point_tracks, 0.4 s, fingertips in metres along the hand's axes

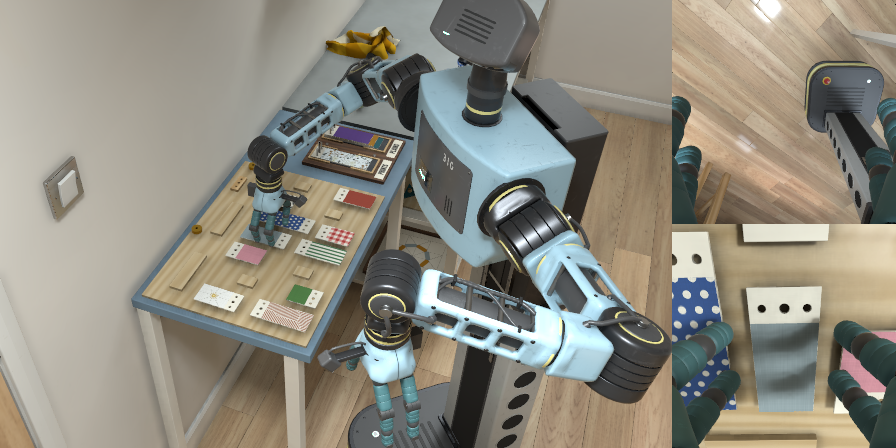R -154 12 1835, -2 74 67, -36 62 -70, 62, tips 19 -39 131, 19 39 131, -19 39 131, -19 -39 131. L 63 238 1068, -1 74 67, -35 -63 69, 112, tips 19 66 131, 19 -66 131, -19 -66 131, -19 66 131. Base. Camera 1288, 2 -74 -67
0: (268.4, 189.0, 1.754)
1: (277.6, 217.3, 1.863)
2: (263.1, 238.7, 1.806)
3 thumb: (0.019, -0.039, 0.131)
4 index: (0.019, 0.039, 0.131)
5 middle: (-0.019, 0.039, 0.131)
6 ring: (-0.019, -0.039, 0.131)
10: (385.4, 339.1, 0.987)
11: (362.7, 358.5, 1.114)
12: (399.6, 433.4, 1.023)
13 thumb: (0.019, 0.066, 0.131)
14 index: (0.019, -0.066, 0.131)
15 middle: (-0.019, -0.066, 0.131)
16 ring: (-0.019, 0.066, 0.131)
base: (0.000, 0.000, 0.000)

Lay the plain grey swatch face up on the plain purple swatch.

0: (268.4, 192.9, 1.760)
1: (276.8, 221.9, 1.866)
2: (264.0, 241.2, 1.815)
3 thumb: (0.019, -0.035, 0.131)
4 index: (0.019, 0.033, 0.131)
5 middle: (-0.019, 0.033, 0.131)
6 ring: (-0.019, -0.033, 0.131)
10: (385.4, 339.0, 0.988)
11: (362.6, 358.4, 1.114)
12: (399.5, 433.3, 1.023)
